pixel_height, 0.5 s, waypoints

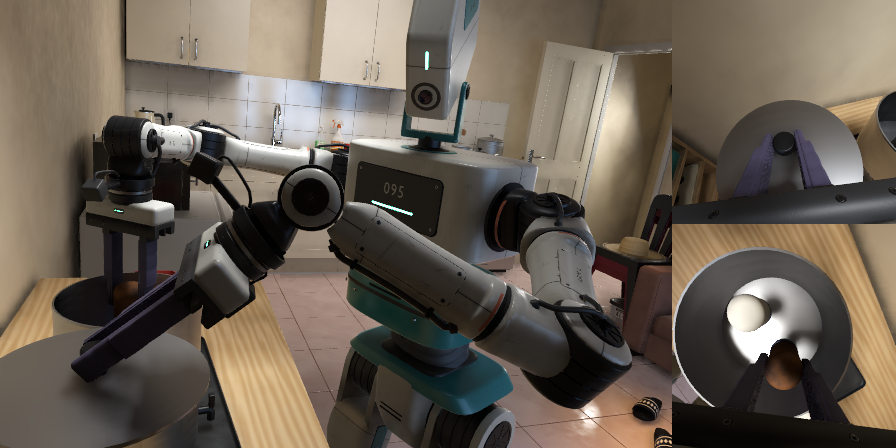R -297 352 754, 0 100 0, -94 0 33, 48. L -207 267 443, -75 64 -15, -20 0 98, 31. Base. Camera 585, 3 25 97, 99 -10 0

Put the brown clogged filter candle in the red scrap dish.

R126231342502527501490 L096352319500500500470 B500500500
